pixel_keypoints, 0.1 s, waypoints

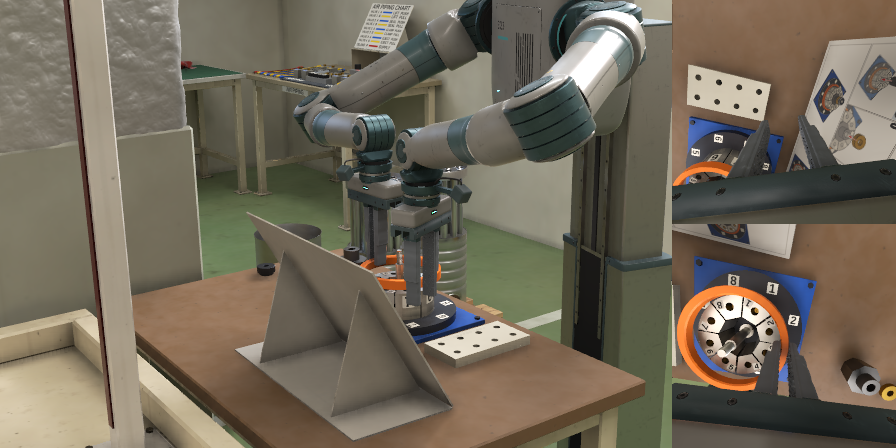R 84 69 1956, 3 96 28, -58 -21 79, 12. L 150 122 1674, 3 96 28, -57 25 -78, 45. Base. Camera 725, -3 -96 -28

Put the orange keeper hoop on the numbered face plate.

R538465501543551503537548498 L584504500575609501592595499 B500500500
